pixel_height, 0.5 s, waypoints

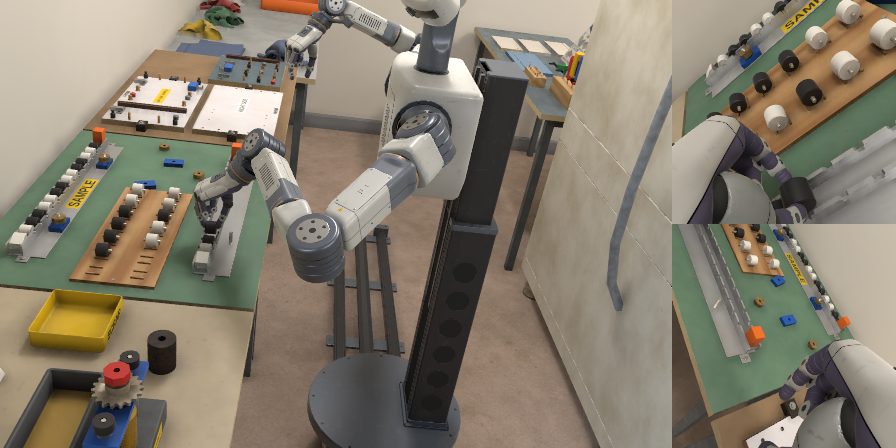R -36 588 1952, 0 100 0, -77 0 -63, 25, tips 15 19 124, 15 75 125, 6 43 74, -10 40 66, -21 39 59. L -190 765 1346, 0 100 0, 100 0 0, 9, tips 15 -31 124, 15 -65 125, 7 -45 63, -10 -43 56, -22 -41 51. Base. Camera 813, 6 48 88, 99 -12 0

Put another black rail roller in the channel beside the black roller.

R299074225t500501501m500500500r500500500l500500500 L211227031500500500491t501486496i502514496r500501500l501500500
